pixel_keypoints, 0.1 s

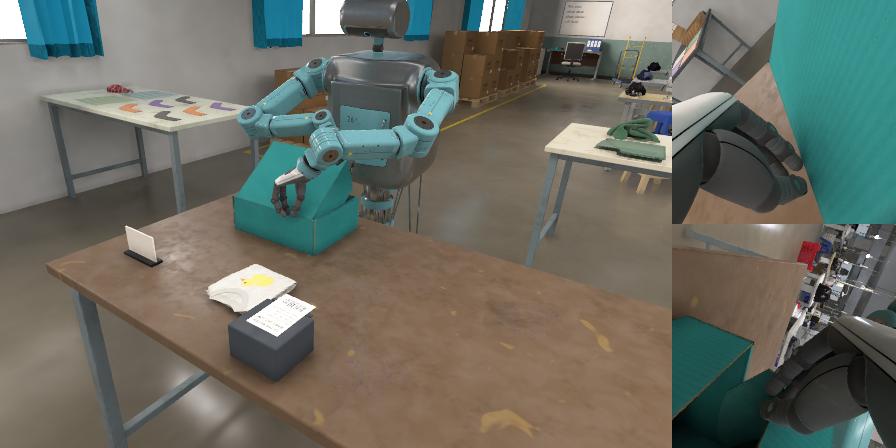R 3 -160 1380, -30 76 -57, 95 17 -28, 5, tips 16 37 125, 21 57 126, 4 57 125. L -124 -32 1212, -6 92 38, 91 21 -36, 5, tips 15 -37 124, 22 -57 126, 4 -57 125. Base. Camera 1395, 3 -91 -42

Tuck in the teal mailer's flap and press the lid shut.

R512378500498418499503418501t499500500i500499499m500499500 L457399505458466504452463501t500500500i500500500m500500501 B500500500
